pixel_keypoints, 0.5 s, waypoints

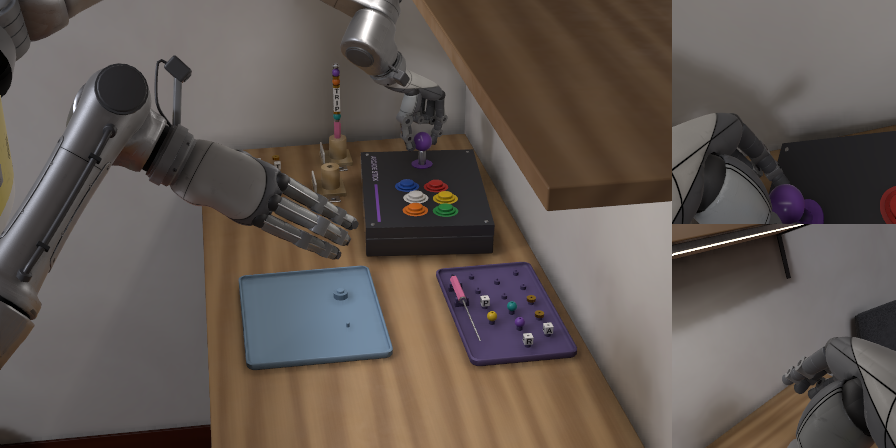R -34 -15 1218, 58 34 74, 68 31 -67, 104, tips 9 -10 133, 25 112 135, 7 113 135, -11 113 131. L 155 -150 2009, 2 89 45, -81 28 -51, 19, tips 15 -27 134, 16 -76 135, 7 -47 71, -11 -45 63. Base. Camera 1680, -2 -88 -47

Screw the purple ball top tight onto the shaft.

R397418500432454500506506500 L585279500587380496583365506t500499500i500501500m500500509r500501508 B500500500
